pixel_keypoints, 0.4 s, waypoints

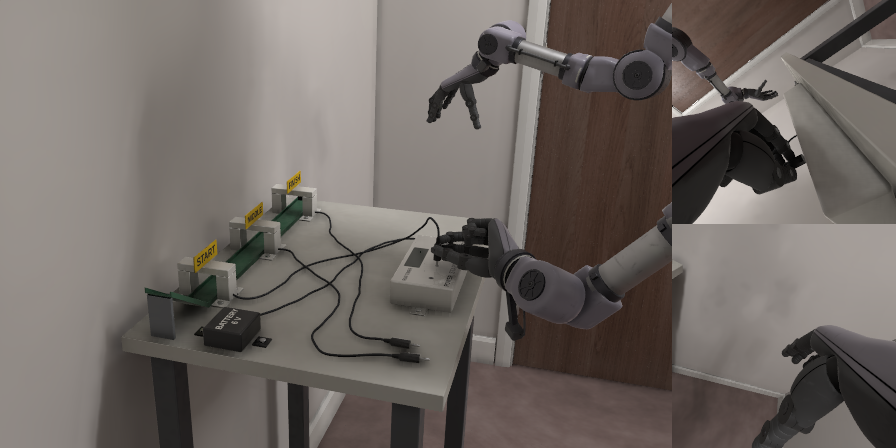R 277 -243 1749, 0 93 37, -81 -22 54, 96, tips 15 -12 123, 26 105 124, 5 106 125, -16 106 122, -40 102 103. L 173 39 1200, -87 -14 48, -49 38 -78, 6, tips 14 -35 125, 21 -56 126, 5 -55 125, -12 -43 56, -28 -40 51. Base. Camera 556, 0 -93 -37

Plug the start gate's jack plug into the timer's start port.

R619268500 L678555501604540502608533499t505478492i499516493m500507496r500500500l500500500
